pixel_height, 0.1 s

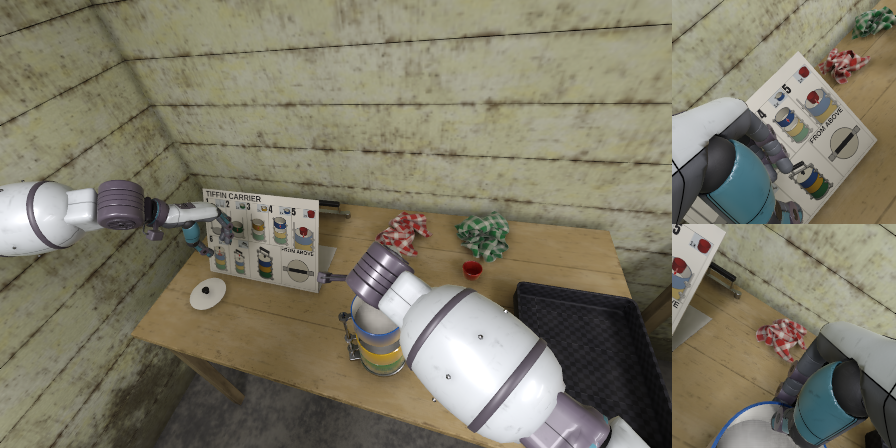R 8 639 419, -4 100 1, 29 0 96, 0, tips 21 48 153, 29 63 155, 6 65 154. L -413 586 567, 0 100 0, -62 0 -78, 34, tips 21 -31 153, 30 -85 155, 6 -85 154. Base. Camera 858, -11 70 71, 99 15 0

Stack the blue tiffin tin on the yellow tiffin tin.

R381294193499500500500t507539480i499472485m501490495 L216243272500500500501t500500500i500501500m500500500 B500500500
